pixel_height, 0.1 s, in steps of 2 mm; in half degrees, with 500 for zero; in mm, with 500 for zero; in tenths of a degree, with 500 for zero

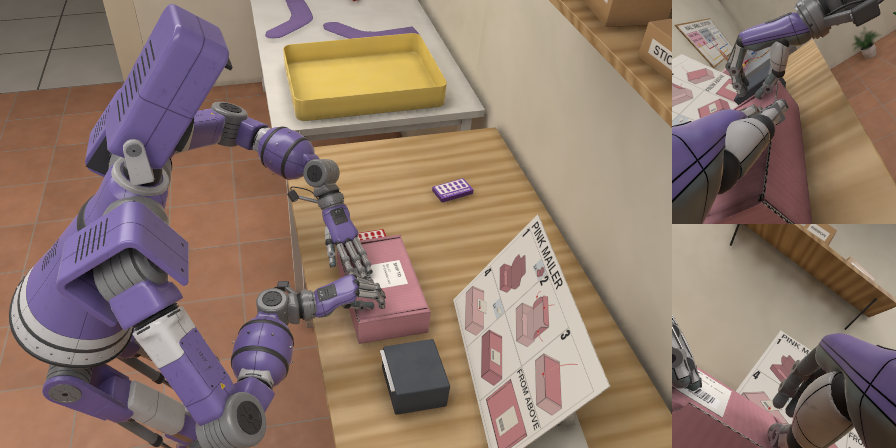R 65 1091 940, 78 61 15, 60 -79 11, 15, tips 14 33 123, 21 63 125, 4 63 125, -13 64 121. L -3 1145 1110, 10 98 -19, -39 21 90, 29, tips 55 -104 74, 27 -143 97, 1 -152 103, -17 -145 97. Base. Camera 1985, -1 68 74, 100 1 0

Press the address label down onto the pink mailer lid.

R372300446500500500508t502491502i500500500r500499500 L349266418503501503485t499500500i500500501m508510509r500501500 B500500500
